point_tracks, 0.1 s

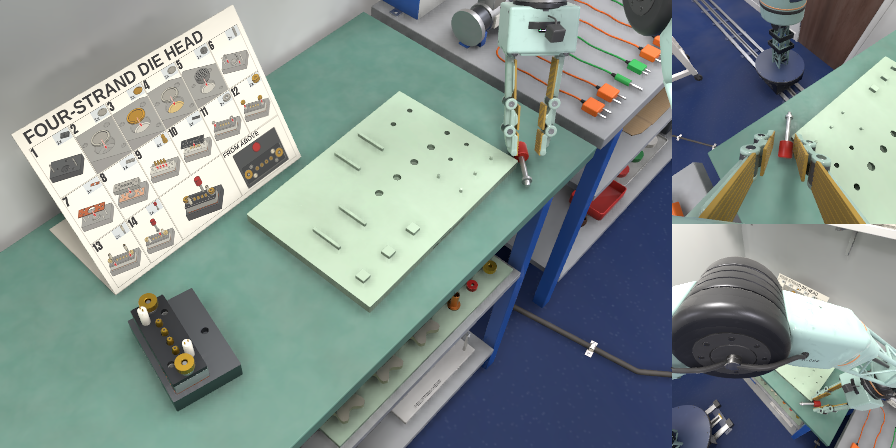R 348 -152 1374, 1 93 38, -100 1 -1, 38. Camera 1041, 0 -61 -79
0: (532.3, 73.5, 1.329)
1: (542.2, 139.3, 1.374)
2: (510.5, 139.7, 1.374)

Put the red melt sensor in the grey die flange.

0: (538.4, 73.3, 1.329)
1: (548.0, 139.1, 1.375)
2: (516.3, 139.4, 1.374)
